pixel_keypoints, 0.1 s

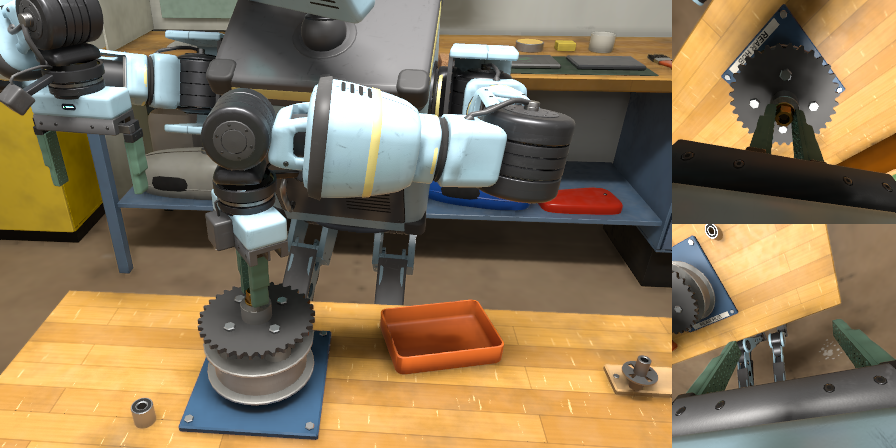R -316 -60 754, 1 87 49, -97 -10 20, 110. L -100 80 695, 0 87 50, 50 43 -75, 21. Base. Camera 1344, 0 -87 -49

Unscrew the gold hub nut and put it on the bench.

R243300500 L411467499425601514412592484 B500500500
